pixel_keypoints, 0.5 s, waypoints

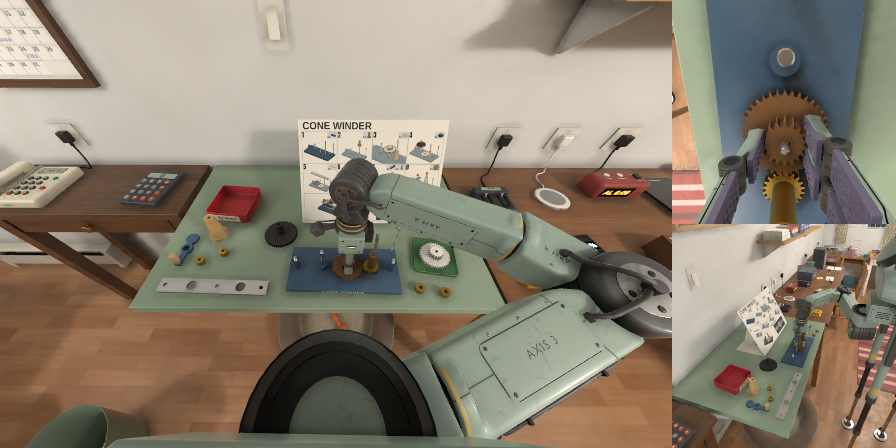R 32 94 569, 0 66 75, 3 -75 66, 33. Base. Head 1 49. Camera 542, 0 -66 -75

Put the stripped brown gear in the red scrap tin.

R514481413512545431511522424 E500500
